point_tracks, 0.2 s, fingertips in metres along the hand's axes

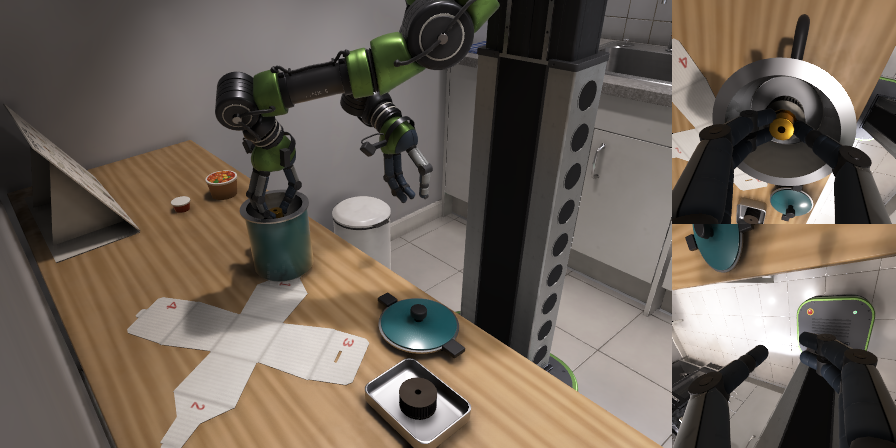R 158 -65 1041, 32 93 16, -52 3 85, 34, tips 0 -26 145, 12 25 147, -12 25 147. L -119 -29 1017, -2 89 45, 74 -29 60, 18, tips 0 18 144, 12 -17 146, -12 -18 146. Base. Camera 1440, -7 -86 -51
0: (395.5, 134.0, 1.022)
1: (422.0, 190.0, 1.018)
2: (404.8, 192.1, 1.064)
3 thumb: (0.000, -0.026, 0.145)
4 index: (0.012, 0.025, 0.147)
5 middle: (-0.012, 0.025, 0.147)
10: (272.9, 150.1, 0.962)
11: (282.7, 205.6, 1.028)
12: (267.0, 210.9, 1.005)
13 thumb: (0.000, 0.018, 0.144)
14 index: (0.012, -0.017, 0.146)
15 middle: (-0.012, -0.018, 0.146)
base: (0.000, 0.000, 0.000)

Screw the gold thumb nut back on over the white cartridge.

0: (395.3, 134.0, 1.021)
1: (422.0, 190.0, 1.018)
2: (404.6, 192.1, 1.064)
10: (274.1, 152.7, 0.958)
11: (281.5, 209.3, 1.019)
12: (269.6, 209.6, 1.017)
13 thumb: (0.000, 0.007, 0.140)
14 index: (0.012, -0.008, 0.143)
15 middle: (-0.012, -0.009, 0.143)
